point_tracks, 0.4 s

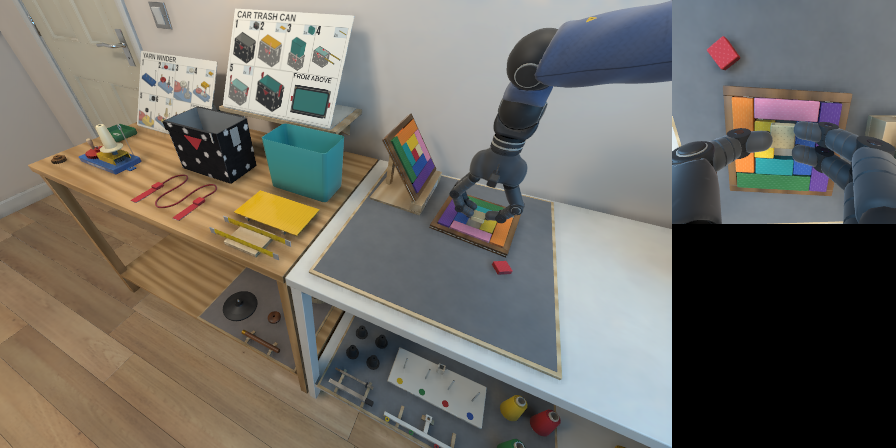R 357 -23 733, 1 75 66, -83 -37 43, 23, tips 0 -25 159, 15 21 161, -15 21 160. Base. Camera 529, 0 -75 -66
0: (494.5, 172.2, 0.655)
1: (486.7, 216.9, 0.724)
2: (468.8, 210.8, 0.742)
3: (0.000, -0.025, 0.159)
4: (0.015, 0.021, 0.161)
5: (-0.015, 0.021, 0.160)
base: (0.000, 0.000, 0.000)

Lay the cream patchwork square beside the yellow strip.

0: (491.0, 175.8, 0.669)
1: (480.6, 217.9, 0.743)
2: (469.2, 213.9, 0.755)
3: (0.000, -0.018, 0.155)
4: (0.015, 0.014, 0.158)
5: (-0.015, 0.015, 0.158)
